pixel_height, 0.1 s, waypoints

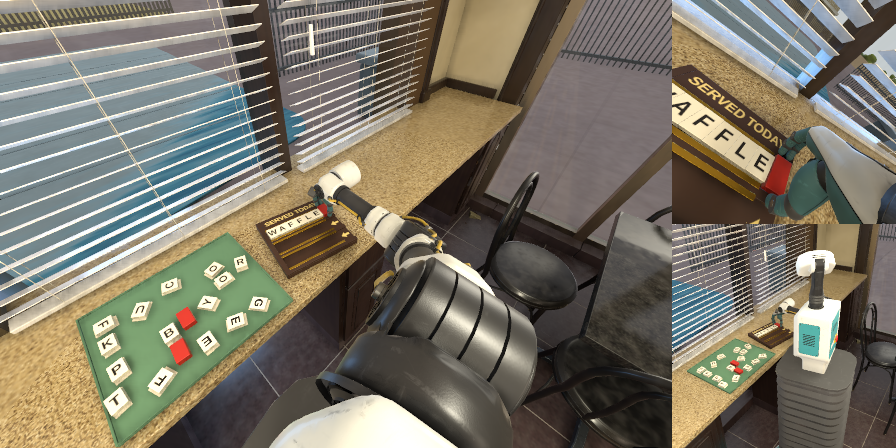R -45 634 692, 0 100 0, -57 0 82, 56, tips 15 10 125, 24 82 126, 7 82 125, -10 42 57, -22 42 52. Base. Head -56 46. Camera 676, 0 72 69, 100 0 0

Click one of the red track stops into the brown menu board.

R323206045499501500501t500501500i500500500m500500500r500498507l500498505 B500500500 E501500
